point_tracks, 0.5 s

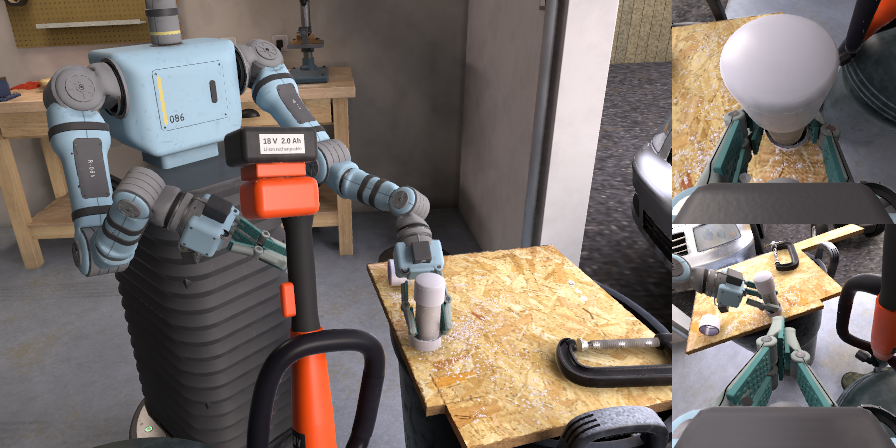R -88 53 863, 89 43 17, -12 57 -81, 0. L 160 171 956, 9 90 -43, -100 8 -3, 45. Camera 1333, -4 -91 -41
0: (207.4, 224.1, 0.843)
1: (280.0, 253.1, 0.871)
2: (277.3, 261.1, 0.855)
10: (417.0, 258.0, 1.008)
11: (408.8, 323.9, 0.955)
12: (446.1, 320.7, 0.957)

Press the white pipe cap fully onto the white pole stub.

0: (281.1, 233.9, 0.876)
1: (353.3, 249.1, 0.902)
2: (353.6, 255.8, 0.884)
10: (416.9, 258.1, 1.008)
11: (413.0, 323.7, 0.956)
12: (441.9, 321.2, 0.957)
